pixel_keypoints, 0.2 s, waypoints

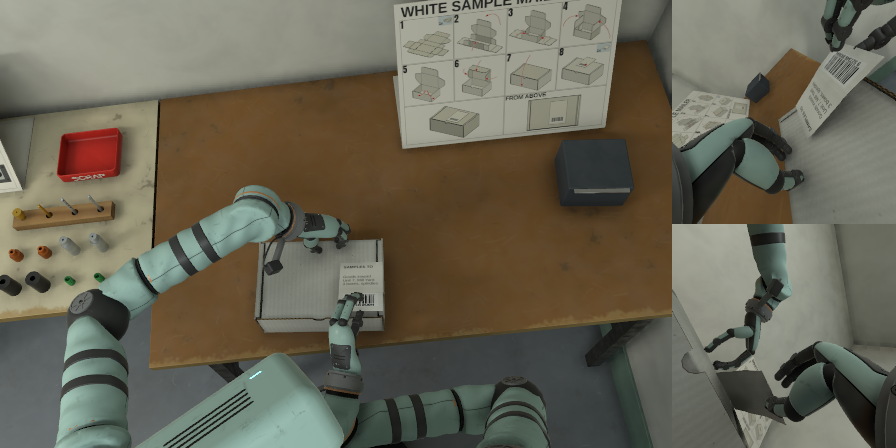R 34 137 1096, 38 -61 70, -22 -79 -57, 22, tips 11 20 104, 18 54 105, 3 54 105. L -14 40 1197, 10 42 90, -95 30 -3, 24, tips 13 -22 104, 17 -59 105, 4 -58 105. Base. Camera 1189, -9 -43 -90

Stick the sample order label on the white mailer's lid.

R524689495549624499546594495t499500500i500500500m500500500 L482486495478535496504523496t496503500i500500500m500499500 B500500500
